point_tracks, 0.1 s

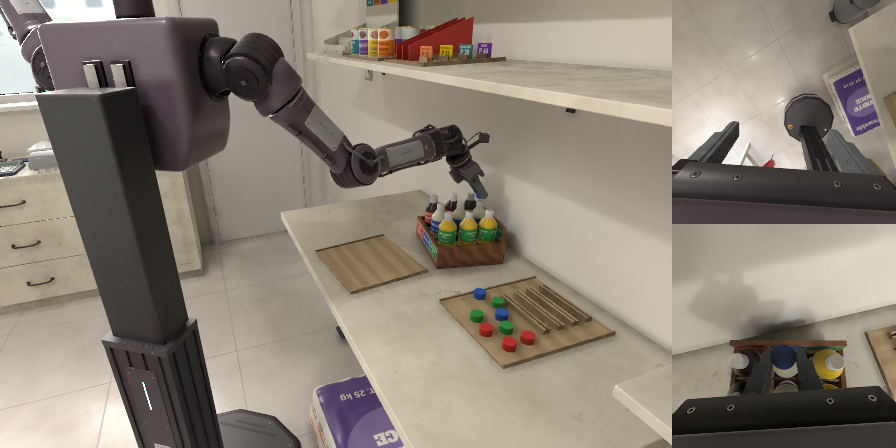R 432 -96 1255, 59 68 43, 17 41 -89, 29. L -562 -419 1276, 4 91 42, 96 8 -26, 110. Base. Camera 647, -4 -91 -42
0: (460.6, 161.3, 1.204)
1: (475.3, 188.3, 1.277)
2: (483.1, 193.9, 1.234)
10: (141.5, 42.8, 1.225)
11: (169.0, 85.6, 1.259)
12: (132.8, 85.7, 1.293)
base: (0.000, 0.000, 0.000)

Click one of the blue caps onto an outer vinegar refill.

0: (460.4, 162.4, 1.205)
1: (477.3, 191.0, 1.266)
2: (480.6, 193.4, 1.247)
10: (141.5, 42.8, 1.225)
11: (168.9, 85.6, 1.259)
12: (132.7, 85.7, 1.293)
